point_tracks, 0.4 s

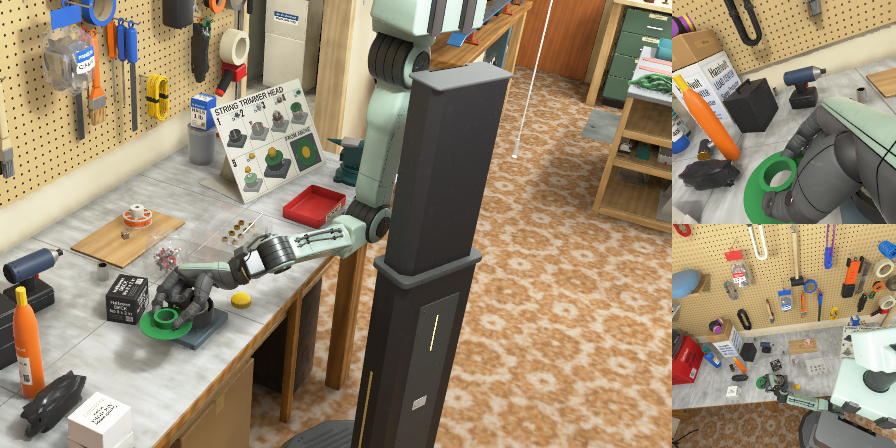R -355 192 1597, -53 79 -31, -81 -36 46, 27, tips 20 24 149, 19 86 150, 8 54 76, -14 52 67. Base. Camera 1128, 10 -86 -50
0: (200.1, 267.9, 1.635)
1: (174.9, 318.4, 1.587)
2: (159.2, 309.2, 1.608)
3: (0.020, 0.024, 0.149)
4: (0.019, 0.086, 0.150)
5: (0.008, 0.054, 0.076)
6: (-0.014, 0.052, 0.067)
base: (0.000, 0.000, 0.000)

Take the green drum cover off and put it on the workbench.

0: (180.4, 308.0, 1.613)
1: (155.4, 360.3, 1.565)
2: (143.7, 354.2, 1.577)
3: (0.021, 0.044, 0.145)
4: (0.022, 0.067, 0.146)
